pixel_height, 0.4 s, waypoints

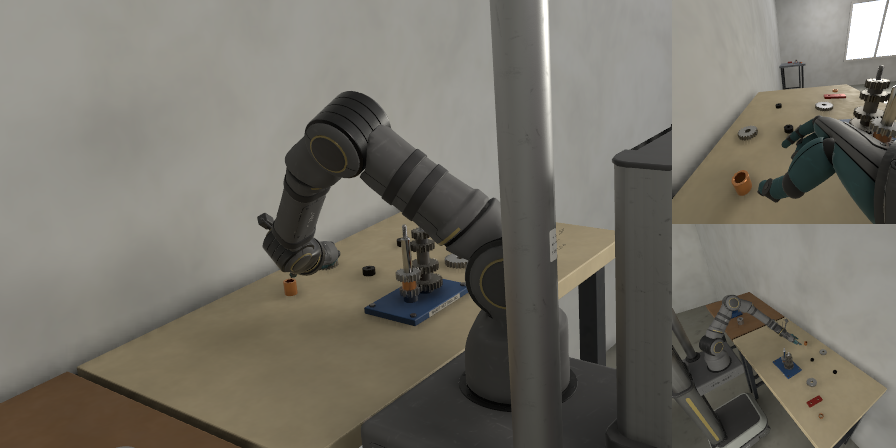R -107 559 1479, -38 64 67, 87 -1 50, 34, tips 12 7 104, 12 72 105, 5 36 62. Base. Camera 624, -3 31 95, 99 11 0

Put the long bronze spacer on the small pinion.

R300273051501491501501t500500500i500500500m500500500 B500500500
